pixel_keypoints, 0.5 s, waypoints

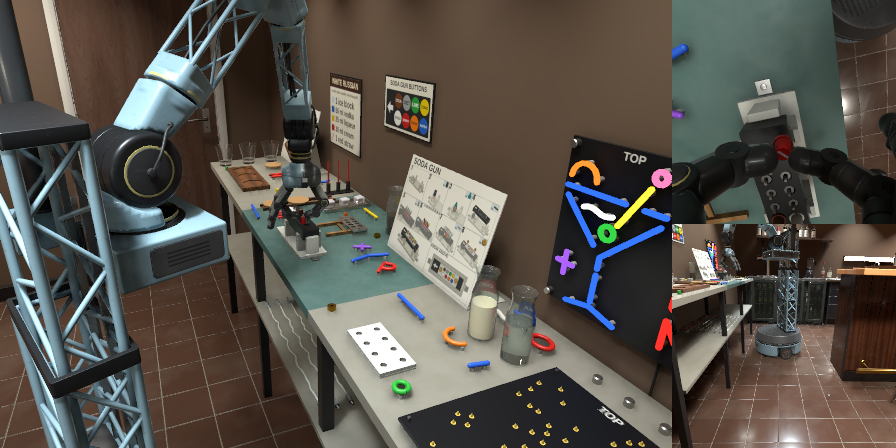R -100 -19 1467, 0 93 37, -99 5 -11, 8, tips 0 -17 158, 30 95 176, 0 14 160, -30 95 176. Base. Camera 1554, 0 -93 -37

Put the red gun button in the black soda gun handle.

R459421558462475556456476556t500503499i500500500m500495498r500500499 B500500500
